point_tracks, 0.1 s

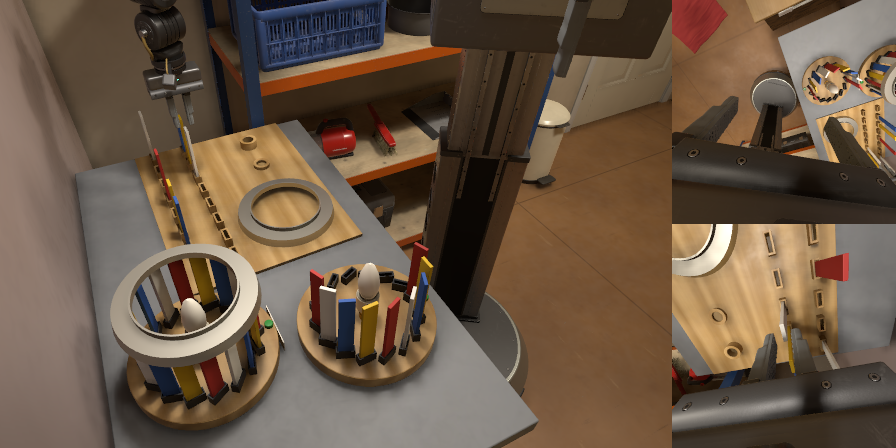R -344 -235 1096, 0 73 68, -89 31 -33, 20. L 288 -157 483, 0 73 68, -99 -10 10, 110. Base. Camera 759, 0 -73 -68
0: (170.0, 68.4, 1.014)
1: (191.1, 116.8, 1.103)
2: (173.4, 121.0, 1.089)
10: (684.0, -73.5, 0.401)
11: (556.9, 61.0, 0.490)
12: (694.5, 69.4, 0.476)
base: (0.000, 0.000, 0.000)

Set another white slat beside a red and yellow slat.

0: (171.3, 74.4, 1.023)
1: (192.1, 121.9, 1.112)
2: (174.6, 126.2, 1.098)
10: (684.0, -73.4, 0.401)
11: (556.9, 61.1, 0.489)
12: (694.4, 69.4, 0.476)
